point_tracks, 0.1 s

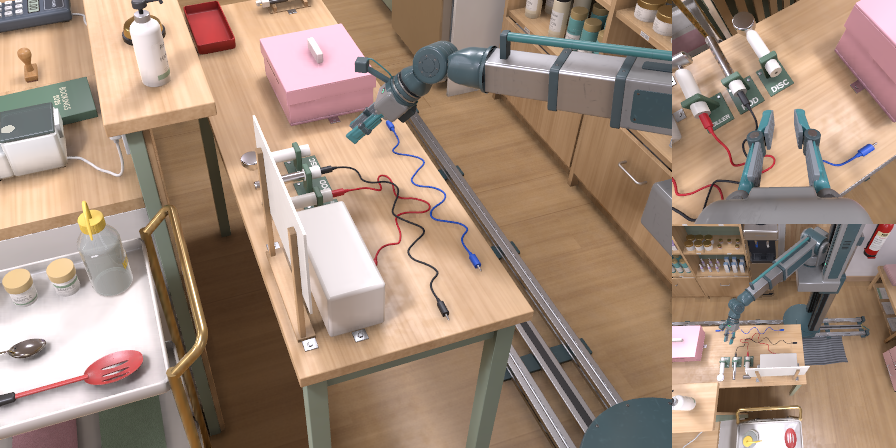R 42 -191 1488, -63 47 63, 20 -68 71, 26. Camera 988, -3 -72 -69
0: (396.0, 94.9, 1.413)
1: (353.7, 135.6, 1.472)
2: (357.9, 122.3, 1.505)

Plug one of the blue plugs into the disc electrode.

0: (400.7, 94.4, 1.420)
1: (358.2, 129.8, 1.491)
2: (366.6, 117.5, 1.521)
